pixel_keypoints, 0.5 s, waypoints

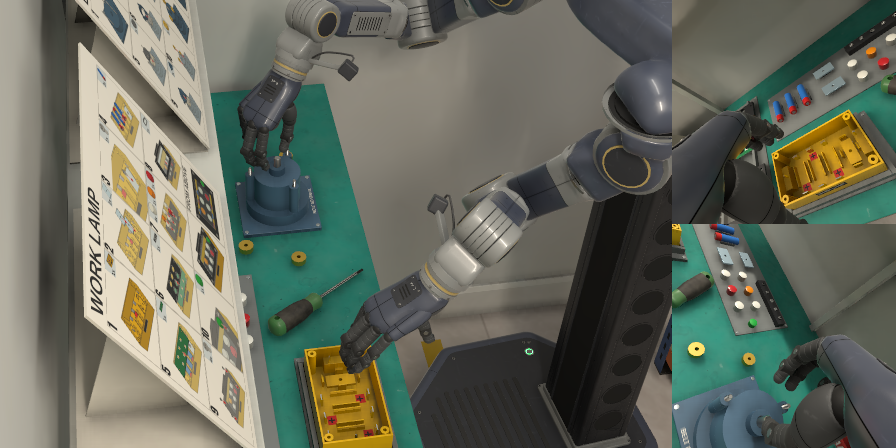R -106 -117 1859, -3 71 70, -65 52 -55, 38, tips 15 20 124, 24 73 125, 6 73 125, -10 40 66, -21 39 59. L 72 167 1552, -3 71 70, 96 -17 21, 96, tips 15 12 123, 21 -106 124, 4 -106 125, -13 -107 122, -28 -104 102. Base. Camera 2146, 3 -71 -70

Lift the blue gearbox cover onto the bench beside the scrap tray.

R439307509451378509429403509t500500500r500500500l500500500 L557591500 B500500500
